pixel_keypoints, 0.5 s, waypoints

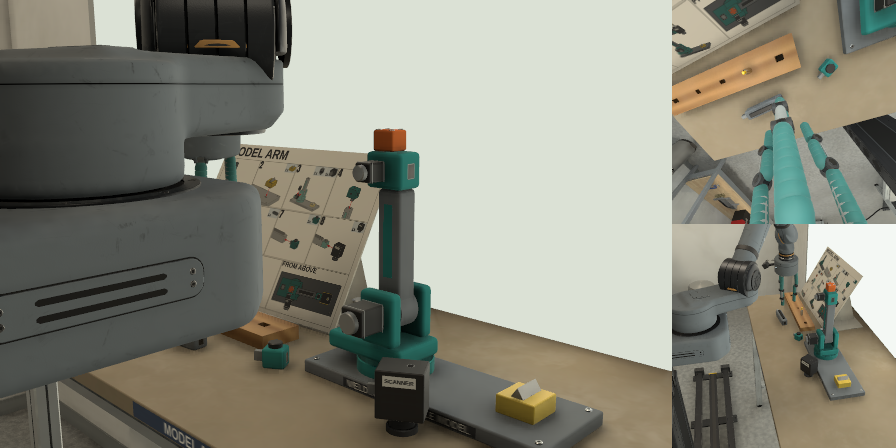R -187 36 1017, -5 96 28, 91 16 -38, 55. Base. Camera 373, -1 -98 -19

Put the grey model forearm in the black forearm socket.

R341490547314602535363613553 B500500500
